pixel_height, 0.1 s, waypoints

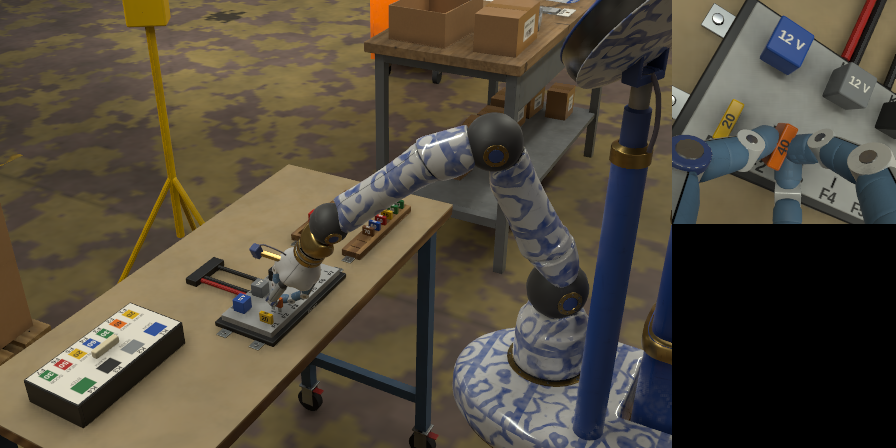R -150 961 1367, -45 84 30, 51 -3 86, 3, tips 0 -12 145, 4 7 142, -5 6 144. Base. Camera 1023, -2 50 86, 100 3 0

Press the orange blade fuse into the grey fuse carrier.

R277301053500500500547t500538469i466475456m537475453 B500499500
